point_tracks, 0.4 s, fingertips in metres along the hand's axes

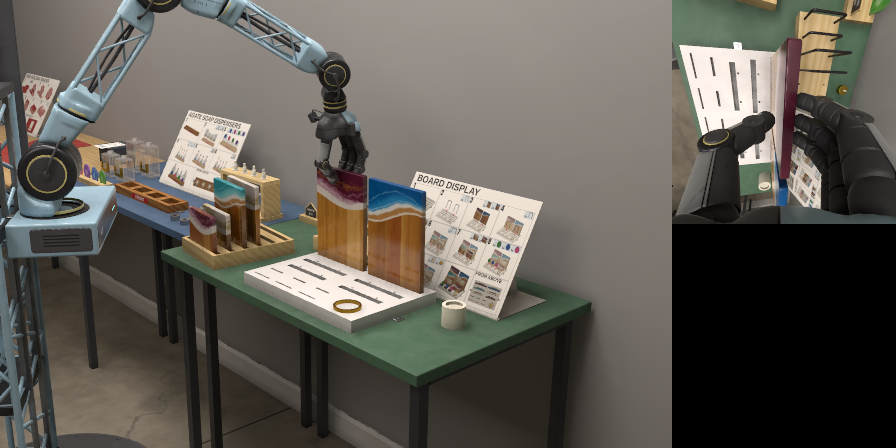R 12 -134 2266, 7 89 45, 75 -34 56, 23, tips 0 -25 176, 30 22 178, 0 22 178, -30 22 178. Base. Camera 812, 0 -96 -29
0: (336.1, 129.2, 2.212)
1: (333.2, 174.6, 2.254)
2: (345.6, 169.5, 2.278)
3 thumb: (0.000, -0.025, 0.176)
4 index: (0.030, 0.022, 0.178)
5 middle: (0.000, 0.022, 0.178)
6 ring: (-0.030, 0.022, 0.178)
base: (0.000, 0.000, 0.000)

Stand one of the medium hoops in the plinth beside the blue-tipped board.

0: (336.4, 117.1, 2.204)
1: (335.1, 162.2, 2.249)
2: (344.1, 158.6, 2.267)
3 thumb: (0.000, -0.018, 0.174)
4 index: (0.030, 0.018, 0.177)
5 middle: (0.000, 0.018, 0.177)
6 ring: (-0.030, 0.017, 0.177)
